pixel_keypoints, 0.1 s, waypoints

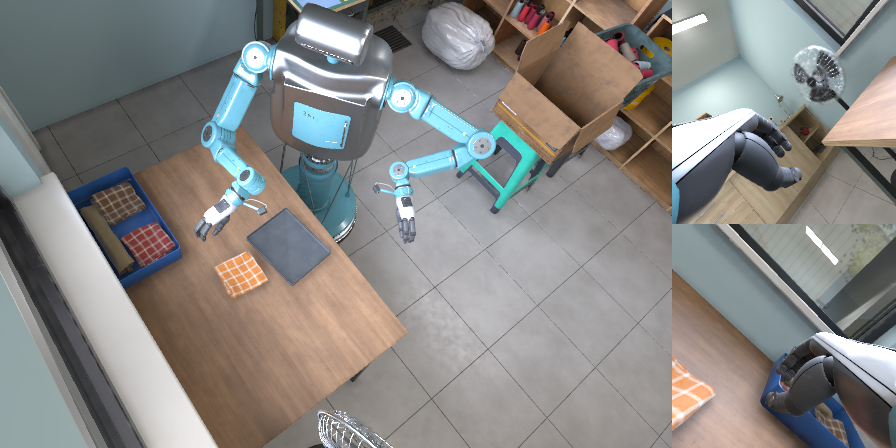R -400 33 1500, -43 65 63, -64 27 -72, 30, tips 15 24 124, 21 69 125, 4 69 125. L 233 44 1614, 2 93 38, -23 -36 90, 28, tips 15 -25 125, 21 -68 125, 4 -68 125. Base. Camera 1505, 13 -48 -87

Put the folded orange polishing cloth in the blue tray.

R394478505389513505374520499t500499500i500500500m500500500 L568468500563513503570523497t500501500i500500500m500500500 B500500500
